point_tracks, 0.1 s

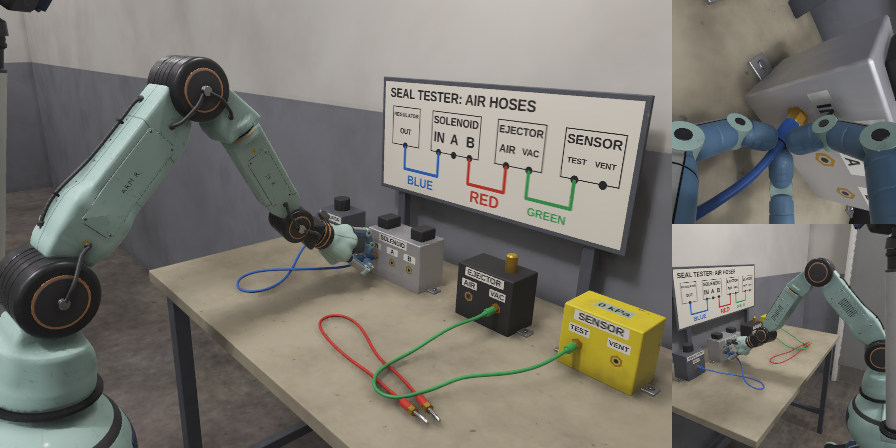R 75 81 1286, 67 35 66, 74 -24 -62, 8, tips 0 -14 134, 9 5 131, -11 4 132. Base. Camera 1388, 0 -95 -32
0: (333.0, 240.6, 1.206)
1: (362.4, 258.6, 1.295)
2: (371.9, 256.2, 1.277)
3: (0.000, -0.014, 0.134)
4: (0.009, 0.005, 0.131)
5: (-0.011, 0.004, 0.132)
base: (0.000, 0.000, 0.000)

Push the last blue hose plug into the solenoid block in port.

0: (334.7, 241.1, 1.210)
1: (365.4, 258.5, 1.295)
2: (372.1, 256.8, 1.283)
3: (0.000, -0.008, 0.130)
4: (0.003, 0.002, 0.128)
5: (-0.002, 0.001, 0.128)
